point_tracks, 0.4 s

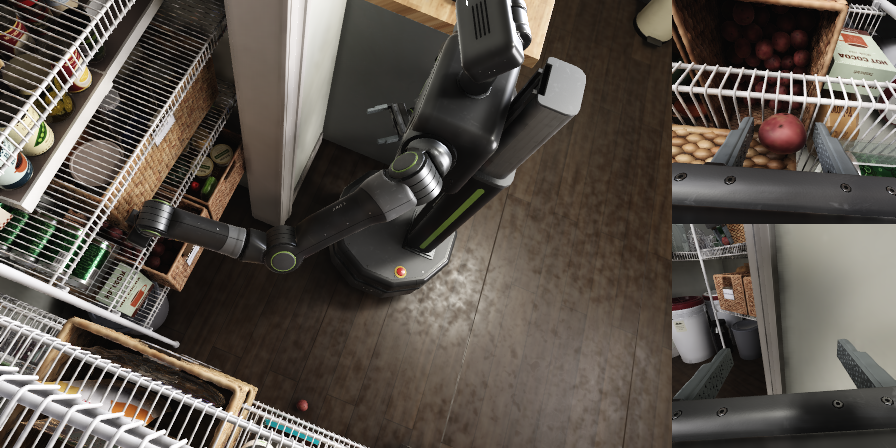R 137 -342 1564, -96 24 -14, -27 -93 27, 110. L -501 14 1151, -53 13 84, -36 86 -36, 62. Camera 1930, 13 -34 -93
0: (406.7, 117.9, 1.581)
1: (379.9, 141.3, 1.547)
2: (369.0, 109.0, 1.581)
10: (147.9, 222.2, 1.050)
11: (131.3, 242.3, 1.136)
12: (147.8, 214.7, 1.166)

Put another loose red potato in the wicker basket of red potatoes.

0: (406.6, 117.9, 1.581)
1: (379.9, 141.3, 1.547)
2: (368.9, 109.0, 1.581)
10: (148.0, 221.8, 1.050)
11: (131.8, 241.5, 1.137)
12: (147.5, 215.2, 1.165)
